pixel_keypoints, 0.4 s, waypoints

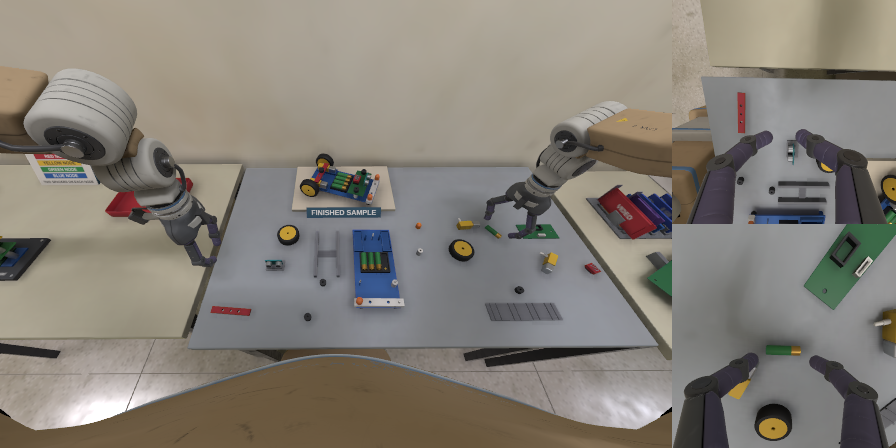R 469 3 651, 0 58 81, 55 68 -48, 59, tips 0 -38 146, 0 37 146. L -268 56 501, 0 57 82, -7 -82 57, 26, tips 0 22 146, 0 -21 147. Base. Head 0 54. Camera 1376, 0 -58 -81

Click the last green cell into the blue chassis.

R684468535647495526668520535t500500500i500500500 L348488500380525496375549504t500500501i500500500 E501500
